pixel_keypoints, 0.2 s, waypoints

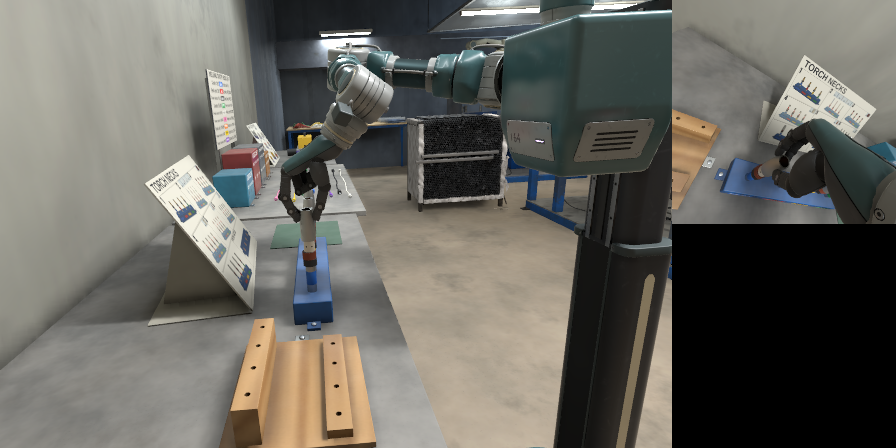R -53 -19 719, 4 96 29, -98 -2 20, 16, tips 14 30 124, 24 61 125, 6 61 125, -10 43 56, -22 41 51. Base. Camera 1180, -5 -96 -29

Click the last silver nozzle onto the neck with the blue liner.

R465385503474488500465485505t501512497i499493498m500494498r500500500l500500500 B501500500
